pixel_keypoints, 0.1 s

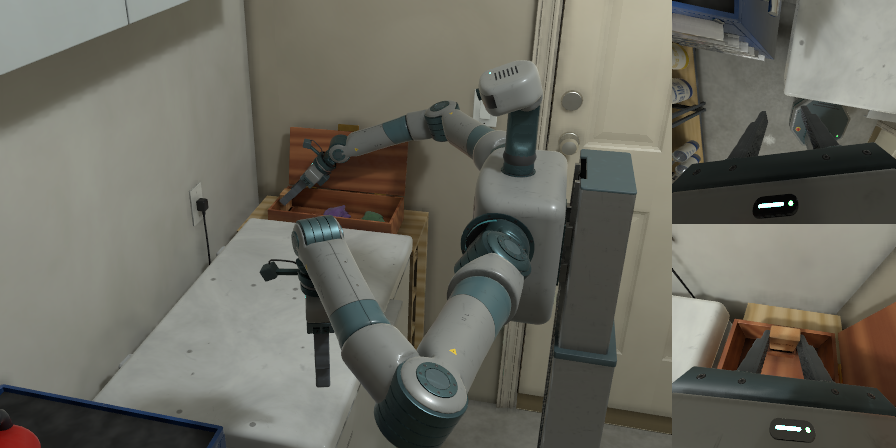R -158 -89 2365, -66 56 50, 28 -44 86, 49. L -24 254 1291, 2 89 46, -4 -45 89, 63. Base. Camera 1854, -2 -89 -45

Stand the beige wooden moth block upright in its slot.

R475426500449465502455453499 L484627500 B500500500
